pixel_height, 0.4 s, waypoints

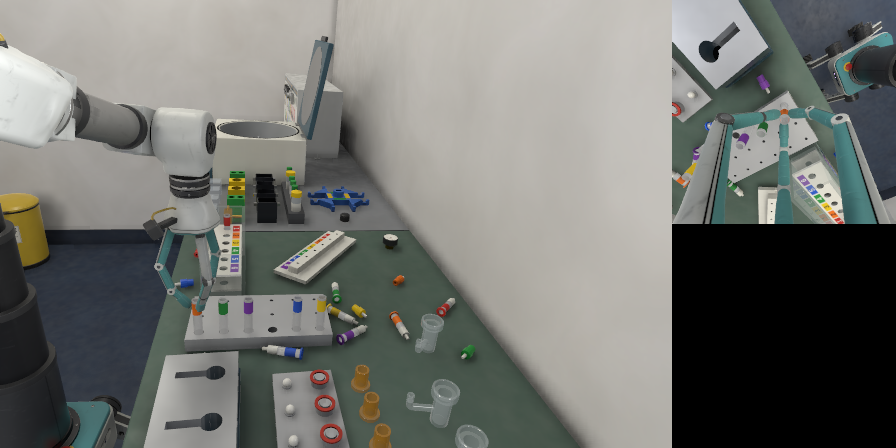R -208 449 640, 0 100 0, -59 0 81, 13, tips 0 -13 199, 12 7 199, -11 6 200. Base. Camera 541, 3 40 91, 100 -8 0

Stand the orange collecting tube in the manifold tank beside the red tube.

R196300092500500500487t500515494i480489491m521488490
